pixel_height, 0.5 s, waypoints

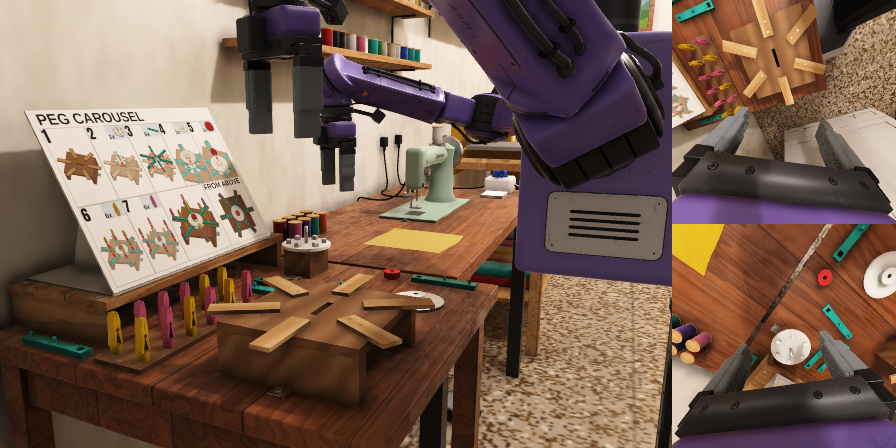R 2 162 1185, 1 100 0, 35 0 -94, 94. L -61 26 669, 0 100 0, 58 0 -82, 94. Base. Camera 346, 0 21 98, 100 1 0

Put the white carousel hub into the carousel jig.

R307218112500475501500 L245158292500455500500 B500500500
